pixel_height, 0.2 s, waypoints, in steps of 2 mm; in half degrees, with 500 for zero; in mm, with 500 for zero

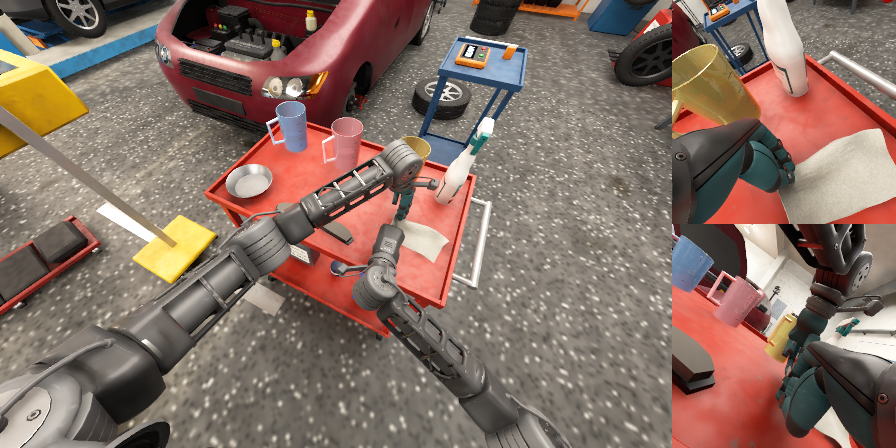R 144 575 317, 22 85 48, 35 -52 78, 0, tips 21 45 80, 17 48 124, 6 44 75, -10 40 67. L 198 561 389, -4 92 -38, -46 -35 -81, 0, tips 17 -40 124, 24 -51 125, 6 -51 125, -10 -41 62. Camera 1444, 0 84 54, 100 0 0

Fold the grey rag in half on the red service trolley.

R388240434500500500500t501499500i500500500m500500500r500500500 L400214441t498498499i499502500m500500500r500500499
